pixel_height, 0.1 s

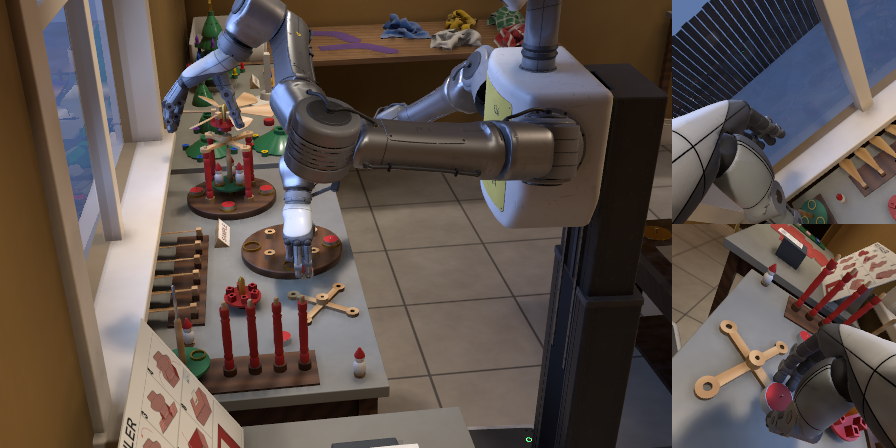R -88 949 1592, 0 100 0, -5 0 -100, 31, tips 15 26 134, 26 73 135, 6 73 135, -11 47 60. L -251 526 1422, 0 100 0, 100 0 3, 104, tips 9 10 133, 25 -112 135, 6 -113 135, -11 -113 131. Base. Camera 1015, -1 47 89, 100 2 0

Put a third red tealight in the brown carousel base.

R295256065501500500485t500512497i499493499m500495498r500500500 L206120489 B500500500
